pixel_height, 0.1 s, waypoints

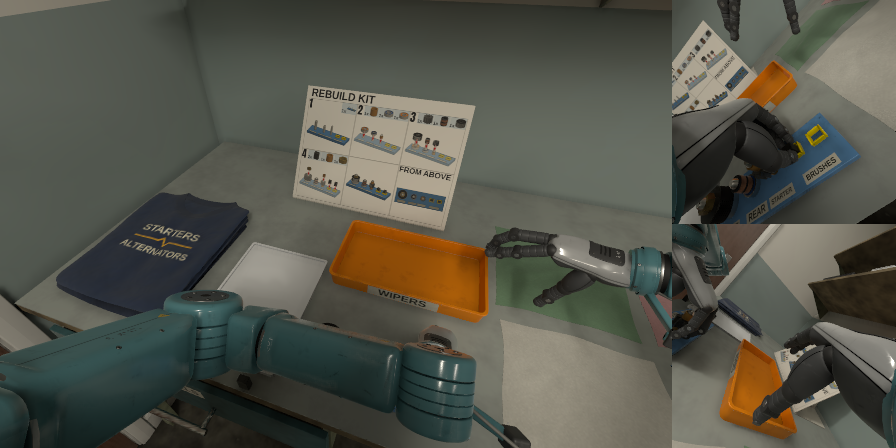R 296 406 336, -49 82 31, -69 -57 44, 96, tips 15 -12 123, 21 106 124, 4 106 125. L 144 502 213, 1 100 -1, -35 0 -94, 12, tips 14 -34 124, 21 -60 125, 4 -61 125. Base. Head 20 41. Camera 545, 0 66 75, 100 0 0

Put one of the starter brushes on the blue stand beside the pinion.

R516274139500501500500t500500500i500500500 L429377045501501501506t500503500i500496500m500498500 B500500500 E501500
